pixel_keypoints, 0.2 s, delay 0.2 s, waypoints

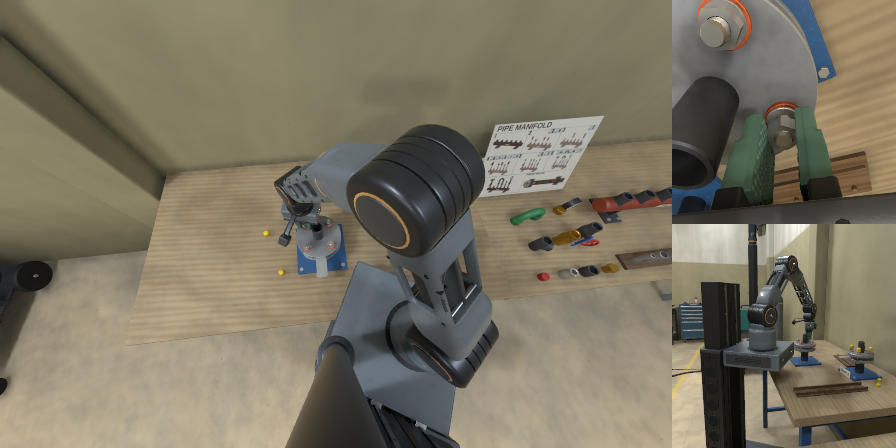R -93 -5 678, 0 43 90, -99 -15 7, 18. Base. Head 22 65. Camera 1589, 0 -42 -91

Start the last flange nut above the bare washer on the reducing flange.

R463467503471500499467493507 B500500500 E498499
